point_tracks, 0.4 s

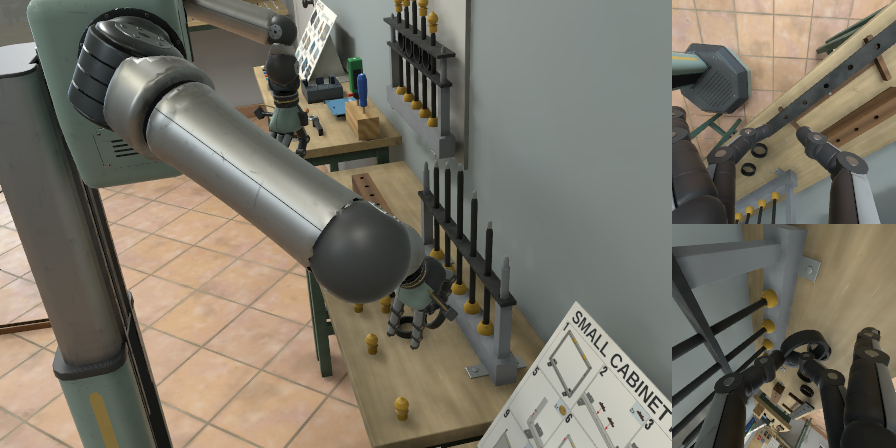R 187 138 1172, 44 40 81, -68 74 0, 0, tips 0 -8 143, 23 88 140, 0 7 146, -23 101 131. L -104 -154 1594, 8 87 48, 55 -44 71, 27, tips 0 24 145, 23 -102 129, 0 -22 147, -23 -102 129. Base. Camera 1618, -8 -87 -48
0: (416.0, 277.1, 1.075)
1: (442.0, 295.2, 1.172)
2: (434.5, 303.3, 1.172)
3: (0.000, -0.008, 0.143)
4: (0.023, 0.088, 0.140)
5: (0.000, 0.007, 0.146)
6: (-0.023, 0.101, 0.131)
10: (287.2, 113.8, 1.536)
11: (298.6, 156.7, 1.611)
12: (287.1, 163.9, 1.577)
13: (0.000, 0.024, 0.145)
14: (0.023, -0.102, 0.129)
15: (0.000, -0.022, 0.147)
16: (-0.023, -0.102, 0.129)
base: (0.000, 0.000, 0.000)

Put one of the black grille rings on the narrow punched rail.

0: (406.8, 262.7, 1.079)
1: (450.3, 262.6, 1.162)
2: (445.9, 272.6, 1.166)
3: (0.000, 0.019, 0.127)
4: (0.023, 0.093, 0.137)
5: (0.000, -0.036, 0.113)
10: (287.2, 113.8, 1.536)
11: (298.6, 156.8, 1.611)
12: (287.0, 164.0, 1.577)
14: (0.023, -0.103, 0.129)
15: (0.000, -0.021, 0.147)
